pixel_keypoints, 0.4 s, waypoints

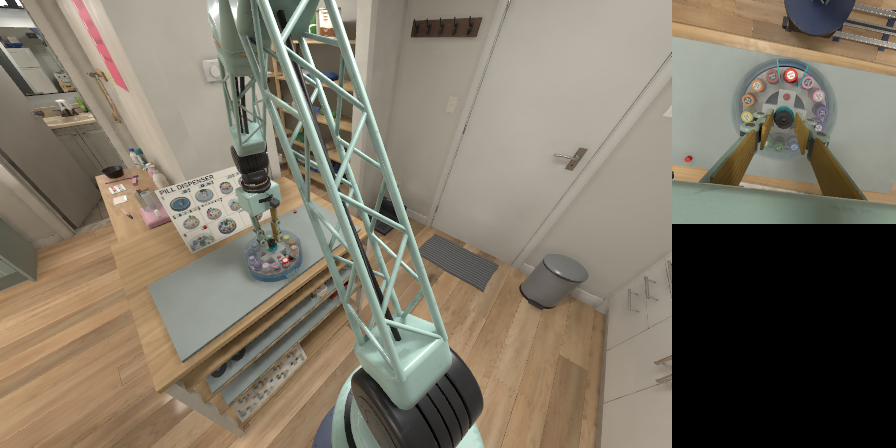R -259 61 885, 0 77 64, -68 47 -57, 42. Base. Camera 746, 0 -77 -64

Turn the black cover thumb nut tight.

R428486500440515504428529496 B500500500
